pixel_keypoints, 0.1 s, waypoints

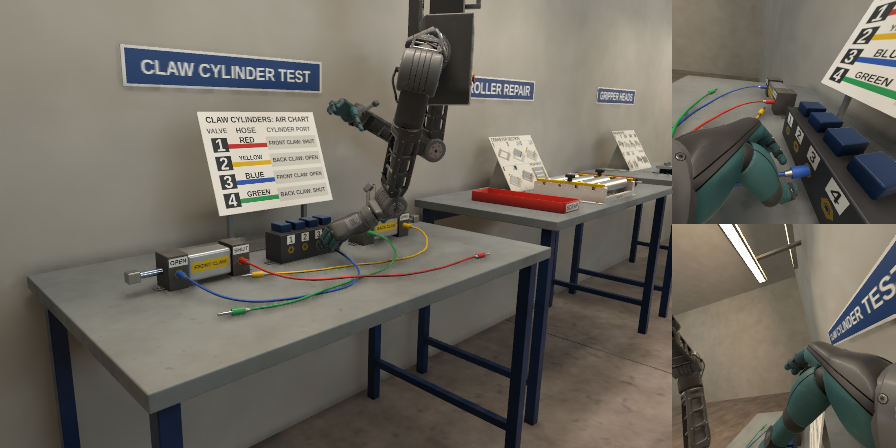R 43 -355 1719, 11 60 -80, -71 -51 -48, 96, tips 15 -12 123, 21 106 124, 4 106 125, -13 107 122. L -25 60 1461, -46 61 65, 74 -13 66, 16, tips 15 -25 124, 15 -69 126, 6 -43 74, -10 -40 66. Base. Camera 413, 1 -98 -21

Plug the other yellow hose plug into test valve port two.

R507319500t500500500i500500500m500500500r500500500 L520478495497517486486516478t500500500i500500499m500500500r500500500 B500500500
